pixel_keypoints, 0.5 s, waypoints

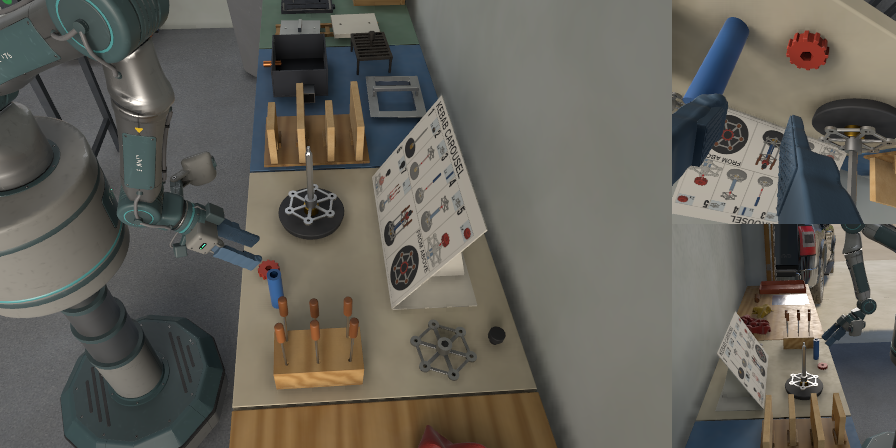R -180 39 1045, 69 33 64, -25 -73 64, 46. Base. Camera 944, 1 -66 -75

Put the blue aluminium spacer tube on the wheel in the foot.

R369532490417586479418548482 B500500500
